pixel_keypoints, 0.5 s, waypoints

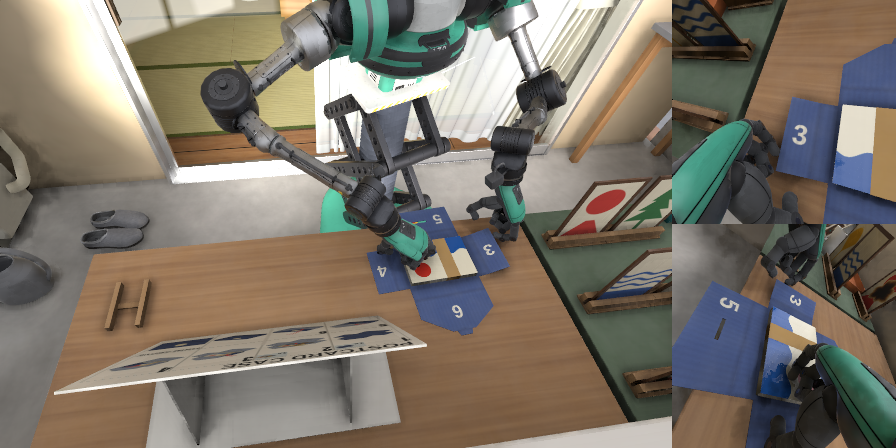R 149 73 808, -5 60 80, 99 14 -4, 29, tips 16 16 107, 16 77 107, 6 44 74, -10 40 66, -21 39 60. L 341 9 843, -36 48 80, -74 -67 7, 29, tips 16 -16 107, 16 -77 107, 6 -44 74, -10 -40 66, -22 -39 60. Base. Camera 695, 2 -61 -79

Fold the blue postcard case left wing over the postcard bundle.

R577502507552547506577553507t500499500i498512503m500500500r500500500l500500500 L684461487637493489650511489t500500500i500500500m500500500r500500500l501500500
